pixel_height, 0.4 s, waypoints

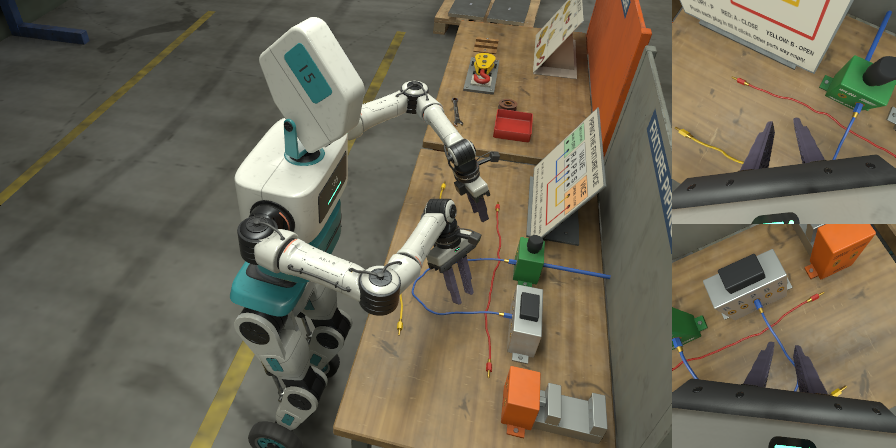R 321 1163 1011, 29 93 -23, -76 8 -64, 36. L 429 1164 1338, 36 93 8, 33 -4 -94, 36. Base. Camera 1270, -1 67 74, 100 1 0

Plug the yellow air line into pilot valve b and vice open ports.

R443290103499533503500 L467199101502466500500 B500500500
